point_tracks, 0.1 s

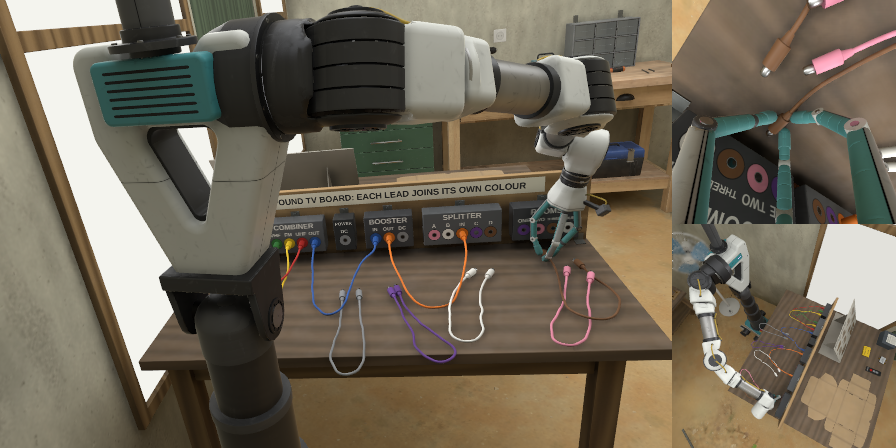R 515 72 1205, -6 82 57, -98 7 -20, 17, tips 0 -17 199, 13 8 199, -11 7 200. Base. Camera 616, -11 -91 -40
0: (560.3, 211.9, 1.137)
1: (551.5, 251.9, 1.209)
2: (538.0, 253.1, 1.202)
3: (0.000, -0.017, 0.199)
4: (0.013, 0.008, 0.199)
5: (-0.011, 0.007, 0.200)
base: (0.000, 0.000, 0.000)

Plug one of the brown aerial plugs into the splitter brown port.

0: (559.8, 213.1, 1.138)
1: (547.8, 253.3, 1.209)
2: (540.5, 254.0, 1.205)
3: (0.000, -0.003, 0.194)
4: (-0.001, -0.001, 0.193)
5: (0.003, -0.003, 0.192)
